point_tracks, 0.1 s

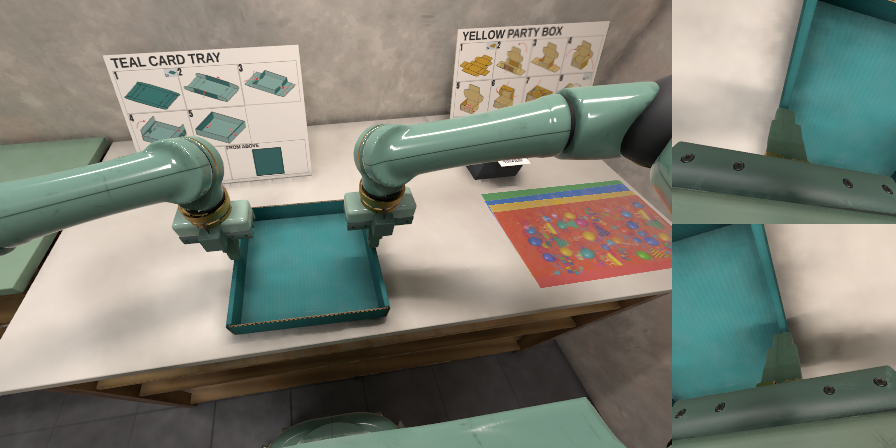R 73 32 529, 2 60 80, 99 -11 6, 0. L -193 54 512, 0 60 80, 99 -9 7, 0. Base. Head -8 53. Camera 1291, 0 -60 -80
0: (379.0, 198.0, 0.434)
1: (367.2, 239.8, 0.529)
2: (377.2, 238.7, 0.530)
10: (209.9, 211.5, 0.416)
11: (238.6, 250.8, 0.513)
12: (227.9, 251.9, 0.512)
base: (0.000, 0.000, 0.000)
head: (-0.138, 0.924)

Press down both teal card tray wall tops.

0: (390.2, 178.9, 0.399)
1: (369.0, 228.0, 0.494)
2: (391.4, 225.5, 0.497)
10: (195.8, 193.8, 0.382)
11: (233.8, 239.1, 0.480)
12: (213.6, 241.0, 0.477)
head: (-0.140, 0.924)
